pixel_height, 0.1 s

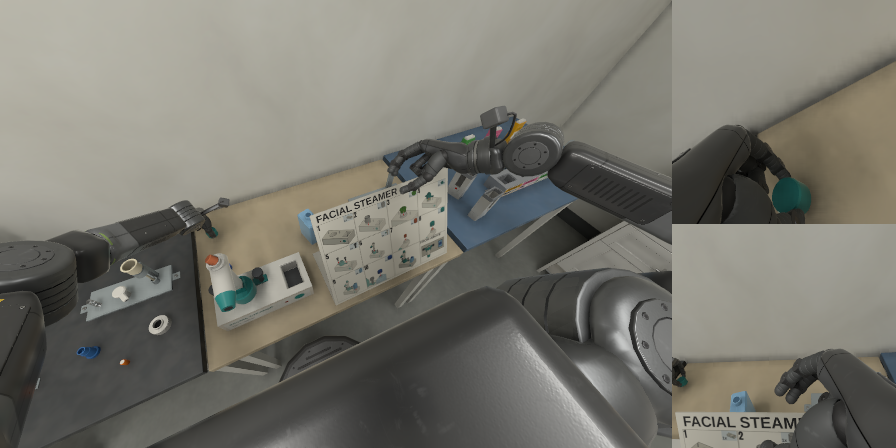R 142 346 369, -69 71 -16, -22 0 97, 44, tips 15 17 125, 24 76 126, 7 76 125, -10 40 66, -21 39 59. L -442 659 440, 0 100 -1, 60 0 -80, 15, tips 15 -24 124, 16 -66 125, 7 -43 67, -10 -40 60, -21 -40 54. Base. Head -23 54. Camera 691, 0 82 58, 100 0 0

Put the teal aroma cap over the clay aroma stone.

R399178345500500500501t501500500i501500500m499501500r500500500l500500500 L207227073500509500485t505464486i505536484m500500498r500499498l500499498 B500500500 E500500
